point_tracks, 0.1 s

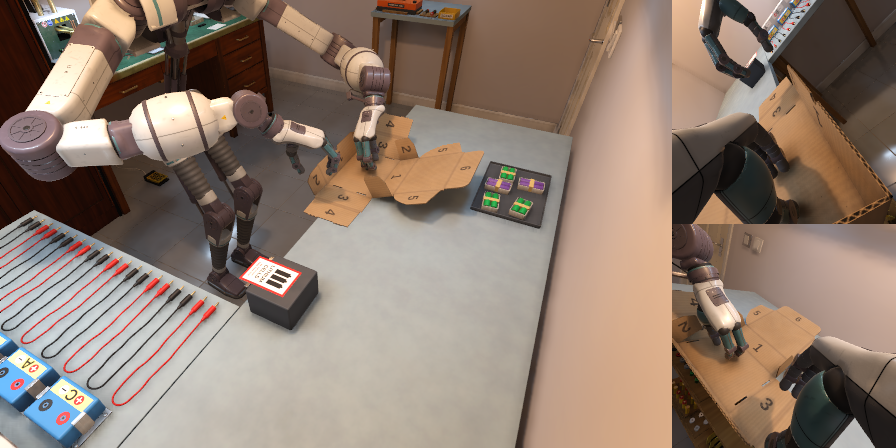R -59 -159 1128, 16 63 76, 99 -7 -14, 60, tips 21 18 153, 30 98 155, 5 98 155. L 118 -208 1325, 27 81 53, 39 -59 71, 41, tips 21 -28 153, 29 -88 154, 6 -90 154. Base. Camera 1582, -1 -75 -66
0: (304.6, 131.3, 1.036)
1: (299.9, 167.2, 1.133)
2: (328.0, 164.6, 1.122)
3: (0.021, 0.018, 0.153)
4: (0.030, 0.098, 0.155)
5: (0.005, 0.098, 0.155)
10: (362.4, 125.1, 1.262)
11: (374.0, 155.0, 1.346)
12: (367.9, 163.9, 1.304)
13: (0.021, -0.028, 0.153)
14: (0.029, -0.088, 0.154)
15: (0.006, -0.090, 0.154)
base: (0.000, 0.000, 0.000)

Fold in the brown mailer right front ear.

0: (288.5, 135.7, 1.040)
1: (288.6, 173.3, 1.133)
2: (316.0, 166.5, 1.124)
3: (0.022, 0.017, 0.153)
10: (362.6, 128.0, 1.268)
11: (374.3, 156.9, 1.355)
12: (368.0, 166.6, 1.311)
13: (0.021, -0.026, 0.153)
14: (0.030, -0.089, 0.155)
